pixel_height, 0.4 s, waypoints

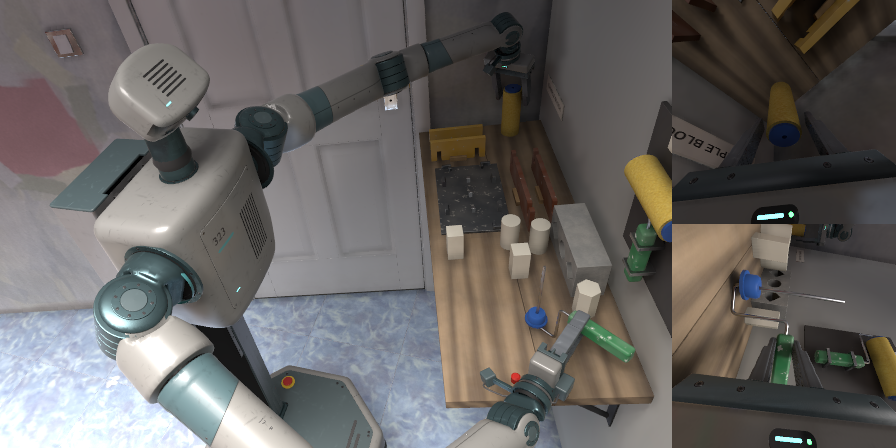R 330 897 613, 67 0 74, 0 -100 0, 29. L 398 878 1426, 19 95 25, -78 -1 63, 76. Base. Camera 997, -11 67 73, 99 16 0

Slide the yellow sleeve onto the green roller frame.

R579323100500500500490 L511097120500500500474 B500500500
